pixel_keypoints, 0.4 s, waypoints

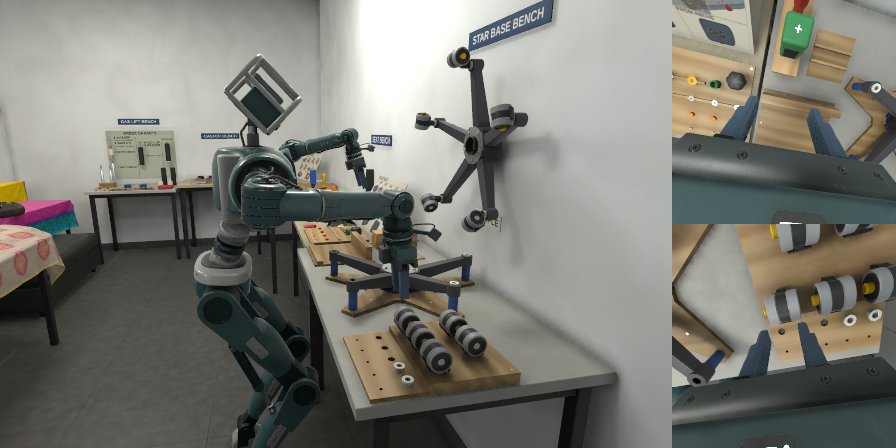R 153 157 938, 9 96 25, 19 23 -95, 36. L 112 -169 1685, 27 92 28, 20 23 -95, 64. Base. Camera 500, 0 -97 -23

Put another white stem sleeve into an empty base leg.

R564558383559630388568648381 L518399500 B500500500
